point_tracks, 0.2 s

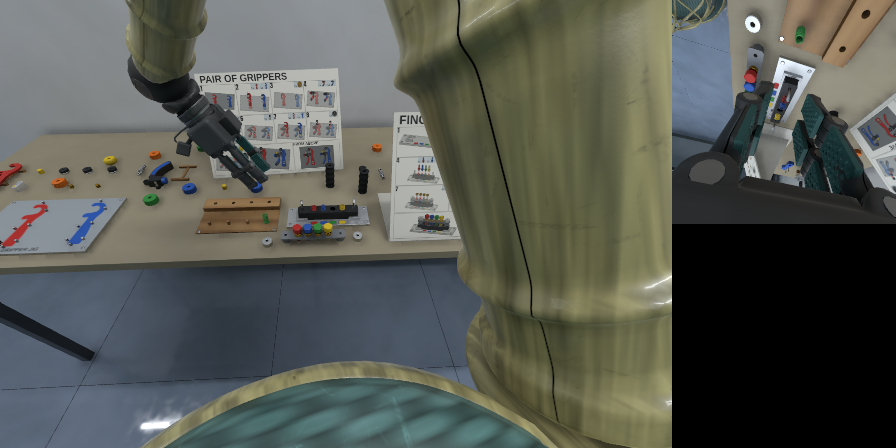R -180 -115 591, 50 58 64, -5 -72 69, 32. Base. Head -17 46. Camera 511, 0 -70 -72
0: (211.8, 127.9, 0.514)
1: (252.6, 178.6, 0.573)
2: (256.2, 164.9, 0.609)
base: (0.000, 0.000, 0.000)
head: (-0.299, 0.801)

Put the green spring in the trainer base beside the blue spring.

0: (220.0, 147.0, 0.545)
1: (257.7, 193.3, 0.604)
2: (261.0, 179.5, 0.640)
